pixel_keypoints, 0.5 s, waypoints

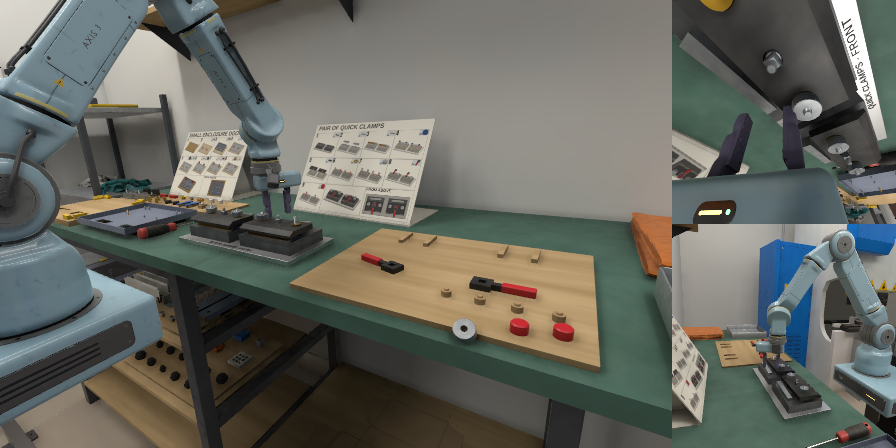R -154 -31 823, 5 96 29, -85 20 -49, 38. Base. Camera 267, -6 -96 -28

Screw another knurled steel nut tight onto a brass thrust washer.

R422406451439482454416489452 B500500500
